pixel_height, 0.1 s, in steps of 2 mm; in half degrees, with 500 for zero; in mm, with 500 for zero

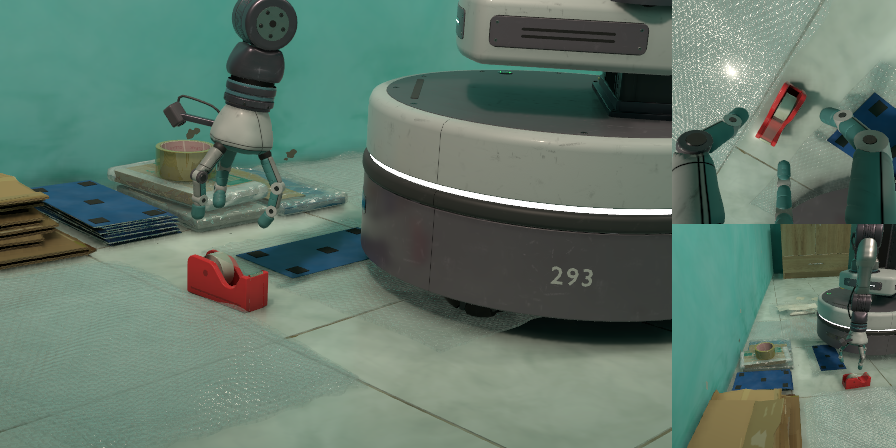R -114 367 1301, -16 99 -6, 66 15 73, 78, tips 0 -46 123, 40 23 123, -40 23 123. Camera 478, 1 28 96, 100 -5 0

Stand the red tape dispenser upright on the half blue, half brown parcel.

R227216051500500500501t500500500i500500500m500500500
